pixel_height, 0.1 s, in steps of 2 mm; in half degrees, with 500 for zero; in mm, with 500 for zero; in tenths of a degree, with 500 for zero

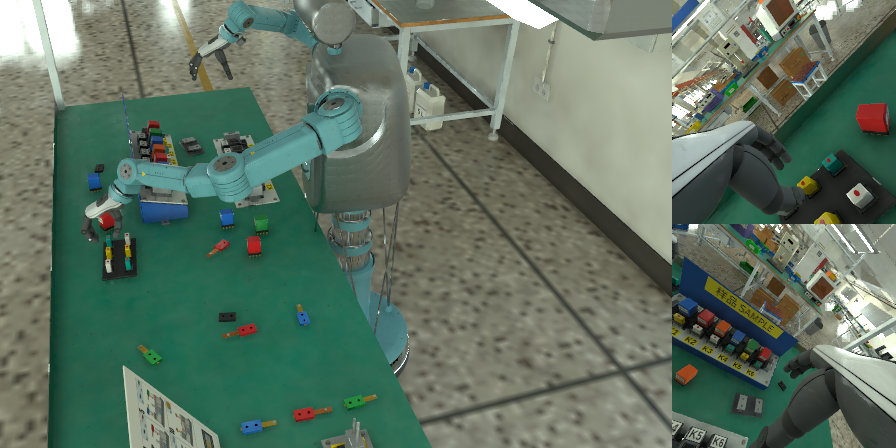R -372 917 2044, 0 100 0, -100 0 -5, 96, tips 15 -11 123, 21 104 124, 4 105 125. L -586 1117 1452, 0 100 0, 97 0 25, 36, tips 15 -21 124, 21 -72 125, 4 -72 125. Base. Camera 1993, 2 59 81, 100 -3 0

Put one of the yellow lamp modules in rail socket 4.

R211075538t499499500m500501500 L105234438500500500501t500500500i500500500m500499500 B500500500
